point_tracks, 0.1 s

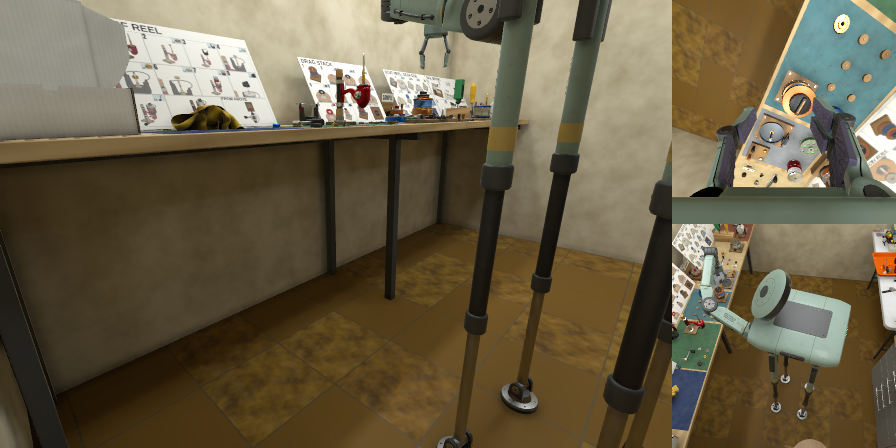R 368 -602 1257, 2 95 31, -95 -8 30, 70. Base. Camera 802, -2 -95 -30
0: (435.5, 26.4, 1.220)
1: (445.7, 61.8, 1.244)
2: (420.7, 63.3, 1.271)
base: (0.000, 0.000, 0.000)

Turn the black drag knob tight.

0: (435.9, 25.8, 1.219)
1: (446.1, 61.2, 1.242)
2: (421.1, 62.8, 1.269)
